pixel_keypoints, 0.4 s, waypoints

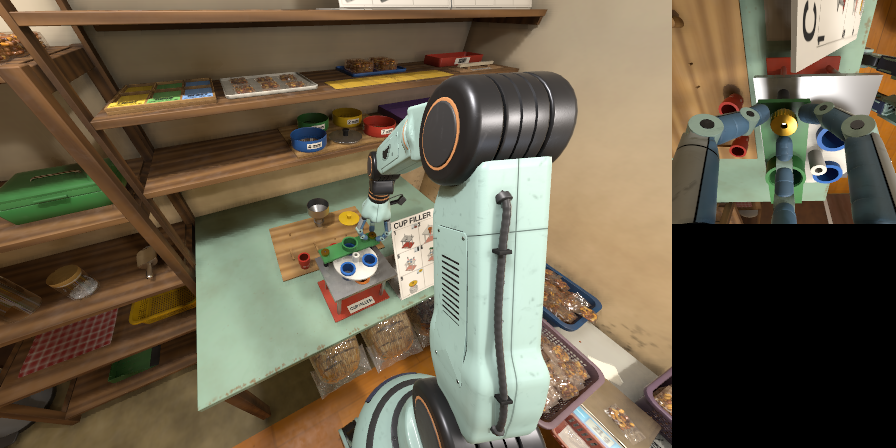R 120 33 744, -1 72 69, -11 68 -72, 33, tips 0 -24 147, 21 12 147, -21 12 147. Base. Head -24 44. Camera 1576, 0 -72 -70

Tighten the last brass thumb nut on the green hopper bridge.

R540472500536507495534520506t500506500i495497500m505497500 B500500500 E501500
